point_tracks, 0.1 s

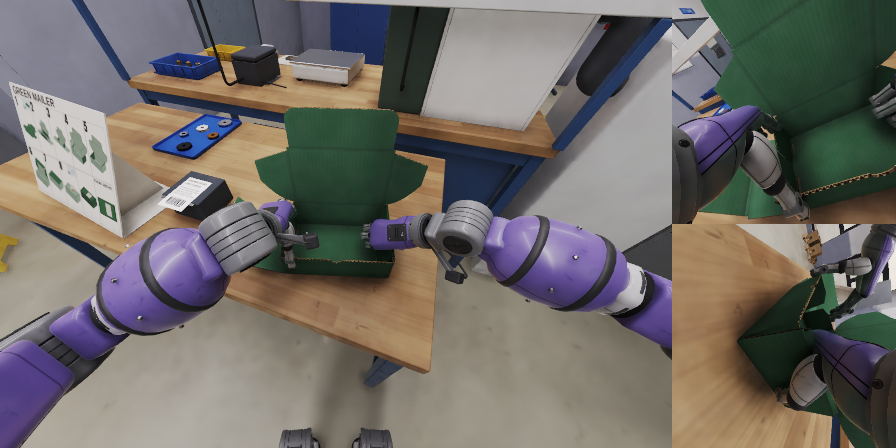R 116 43 557, 8 11 99, -100 0 9, 19, tips 12 33 122, 21 68 124, 4 66 124, -12 66 121. L -97 30 492, 8 53 84, 11 84 -54, 96, tips 15 17 121, 21 -111 121, 5 -115 121, -12 -112 119. Base. Head 0 50. Camera 477, 0 -64 -76
0: (389.1, 238.3, 0.438)
1: (389.5, 240.3, 0.555)
2: (373.8, 240.2, 0.558)
3: (0.012, 0.033, 0.122)
4: (0.021, 0.068, 0.124)
5: (0.004, 0.066, 0.124)
6: (-0.012, 0.066, 0.121)
10: (273.8, 203.9, 0.390)
11: (291.0, 261.3, 0.461)
12: (290.7, 215.2, 0.523)
13: (0.015, 0.017, 0.121)
14: (0.021, -0.111, 0.121)
15: (0.005, -0.115, 0.121)
16: (-0.012, -0.112, 0.119)
base: (0.000, 0.000, 0.000)
head: (0.000, 0.872)

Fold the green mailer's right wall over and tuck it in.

0: (389.9, 239.1, 0.439)
1: (385.4, 239.8, 0.558)
2: (376.4, 239.8, 0.559)
3: (0.017, 0.055, 0.114)
4: (0.021, 0.054, 0.120)
5: (0.004, 0.059, 0.122)
6: (-0.012, 0.063, 0.121)
10: (274.6, 203.3, 0.393)
11: (291.6, 260.8, 0.463)
12: (291.2, 215.0, 0.525)
13: (0.015, 0.016, 0.121)
14: (0.021, -0.111, 0.122)
15: (0.004, -0.112, 0.123)
16: (-0.012, -0.106, 0.122)
